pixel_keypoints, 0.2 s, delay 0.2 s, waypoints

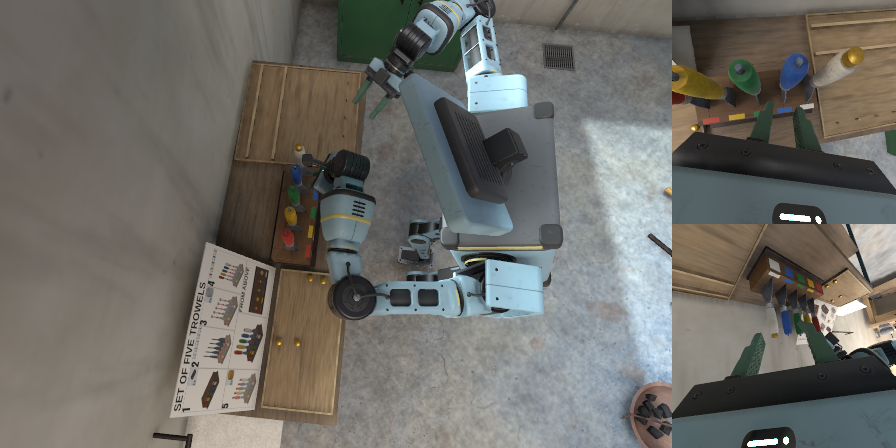R 82 -330 1134, -58 69 44, 68 70 -21, 56. L -62 -126 1140, -47 5 88, 43 -86 28, 28. Base. Camera 1282, 2 -31 -95

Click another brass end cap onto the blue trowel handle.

R555271499518311499538340498 L497483518485474518477488522 B500500500
